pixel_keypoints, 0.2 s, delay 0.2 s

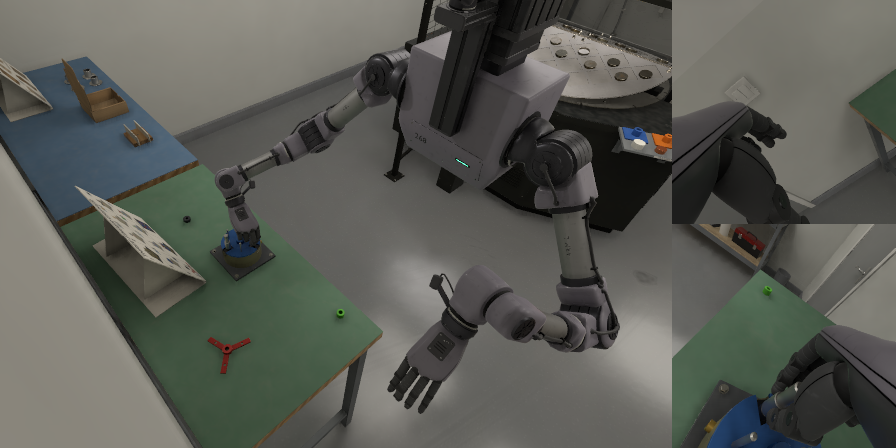R -286 51 1428, -3 70 71, 57 60 -56, 11, tips 14 30 124, 21 58 125, 5 56 125, -11 40 62, -27 37 56. L 157 290 817, -5 69 73, 74 -46 49, 96, tips 15 12 123, 26 -105 124, 5 -106 125, -16 -106 122, -40 -102 103. Base. Camera 1193, 5 -69 -72

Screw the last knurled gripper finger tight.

R413483500416518499415524501t503523492i499488496m500490496r500501496l500501497 L591675501 B500500500
